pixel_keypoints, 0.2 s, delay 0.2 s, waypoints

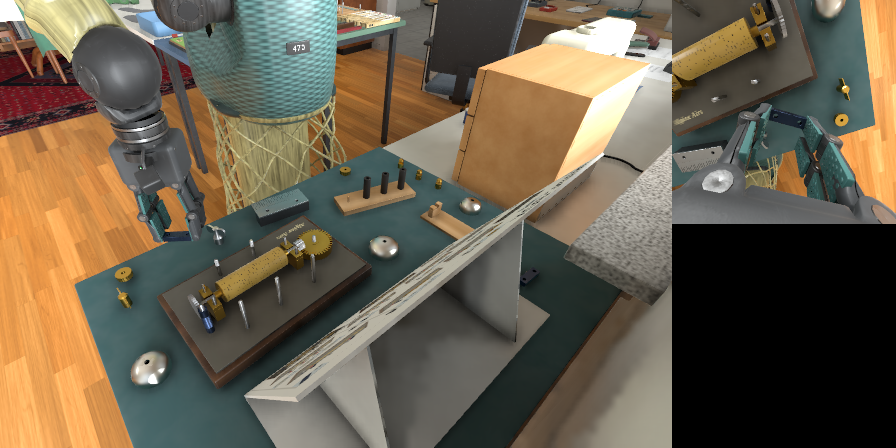R -245 -2 559, 0 75 66, -100 4 -4, 43. Base. Camera 470, -1 -76 -65

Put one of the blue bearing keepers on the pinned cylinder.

R330414412372527406341514441 B500500500
